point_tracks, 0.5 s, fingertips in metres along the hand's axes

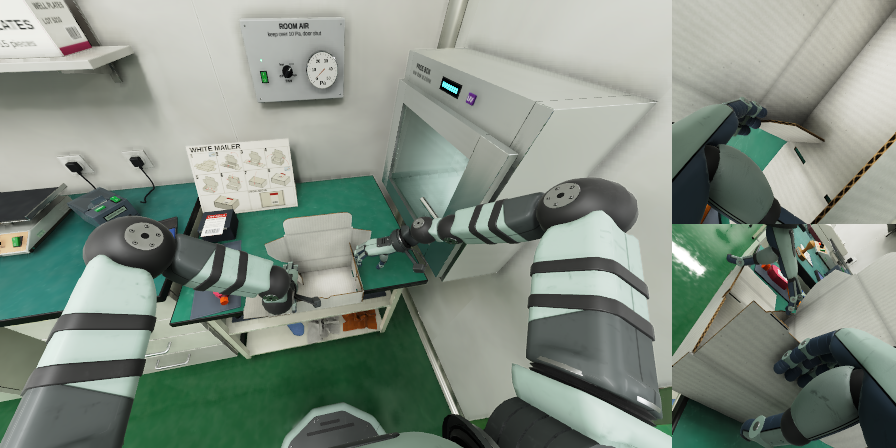R 102 123 689, -17 67 72, -98 -21 -3, 47, tips 13 9 106, 18 67 106, 4 71 105, -10 75 102. L -128 203 701, -1 64 77, 10 77 -63, 81, tips 13 31 89, 17 -110 90, 3 -109 91, -10 -111 88. Base. Camera 1492, 0 -70 -71
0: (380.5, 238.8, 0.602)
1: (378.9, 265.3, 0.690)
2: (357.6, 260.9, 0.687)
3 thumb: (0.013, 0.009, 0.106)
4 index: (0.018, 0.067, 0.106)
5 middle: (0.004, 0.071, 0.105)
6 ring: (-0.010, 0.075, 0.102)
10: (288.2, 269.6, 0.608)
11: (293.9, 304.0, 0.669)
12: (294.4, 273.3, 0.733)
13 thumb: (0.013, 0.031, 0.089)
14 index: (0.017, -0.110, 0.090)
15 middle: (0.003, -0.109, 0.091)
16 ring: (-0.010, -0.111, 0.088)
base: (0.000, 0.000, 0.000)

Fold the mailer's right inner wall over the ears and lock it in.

0: (370.2, 247.3, 0.629)
1: (365.6, 271.7, 0.719)
2: (343.0, 266.9, 0.704)
3 thumb: (0.012, 0.005, 0.105)
4 index: (0.018, 0.074, 0.105)
5 middle: (0.003, 0.076, 0.105)
10: (288.4, 270.0, 0.615)
11: (293.8, 305.2, 0.672)
12: (294.4, 275.1, 0.738)
13 thumb: (0.013, 0.030, 0.089)
15 middle: (0.003, -0.101, 0.096)
16 ring: (-0.010, -0.111, 0.087)
